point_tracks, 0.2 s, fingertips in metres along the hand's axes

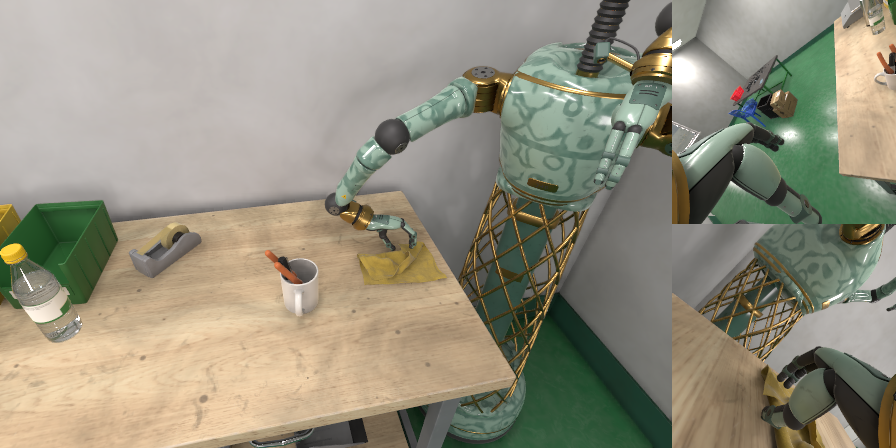R 166 52 990, 44 75 49, 88 -26 -40, 35, tips 12 16 105, 17 63 105, 3 64 106. L 395 -87 569, 0 79 62, 55 -52 66, 81, tips 13 10 103, 18 -89 104, 3 -89 105. Camera 1495, 1 -79 -62
0: (382.3, 207.0, 0.931)
1: (390.3, 246.1, 1.001)
2: (410.8, 241.1, 0.979)
3 thumb: (0.012, 0.016, 0.105)
4 index: (0.017, 0.063, 0.105)
5 middle: (0.003, 0.064, 0.106)
10: (647.7, 79.6, 0.494)
11: (609.4, 149.6, 0.602)
12: (603.2, 178.3, 0.535)
13 thumb: (0.013, 0.010, 0.103)
14 index: (0.018, -0.089, 0.104)
15 middle: (0.003, -0.089, 0.105)

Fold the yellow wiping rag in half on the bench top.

0: (387.4, 206.9, 0.935)
1: (394.8, 245.9, 1.004)
2: (415.5, 240.9, 0.982)
3 thumb: (0.013, 0.016, 0.105)
4 index: (0.017, 0.064, 0.106)
10: (647.5, 79.5, 0.495)
11: (609.3, 149.6, 0.602)
12: (603.1, 178.3, 0.536)
